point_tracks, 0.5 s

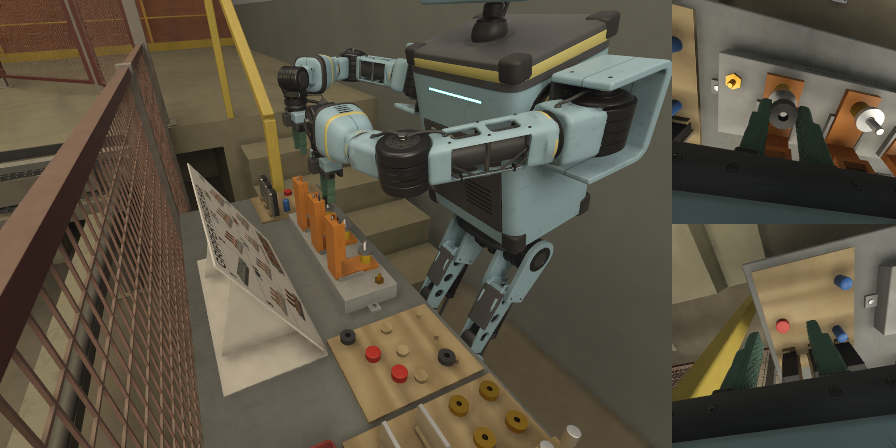R -114 -246 1148, 5 85 52, 40 46 -79, 47. L -20 -76 964, 5 85 52, 39 46 -80, 27. Base. Camera 546, -4 -85 -52
0: (295.6, 108.6, 1.086)
1: (296.2, 143.7, 1.175)
2: (302.9, 149.7, 1.122)
10: (324.4, 152.7, 0.902)
11: (330.8, 198.6, 0.946)
12: (324.3, 191.7, 0.983)
base: (0.000, 0.000, 0.000)

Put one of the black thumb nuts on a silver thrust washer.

0: (295.6, 108.8, 1.086)
1: (296.3, 143.8, 1.175)
2: (303.0, 149.8, 1.122)
10: (324.6, 155.3, 0.906)
11: (329.1, 198.9, 0.960)
12: (326.2, 195.9, 0.976)
